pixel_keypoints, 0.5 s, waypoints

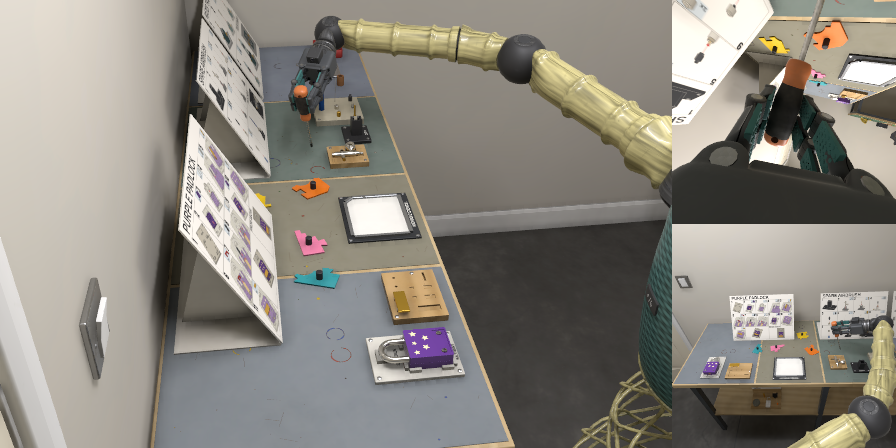R -79 -297 1789, -29 82 -50, 95 17 -26, 32. Base. Camera 930, -1 -83 -56

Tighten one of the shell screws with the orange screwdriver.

R495286527464310514481315512 B500500500
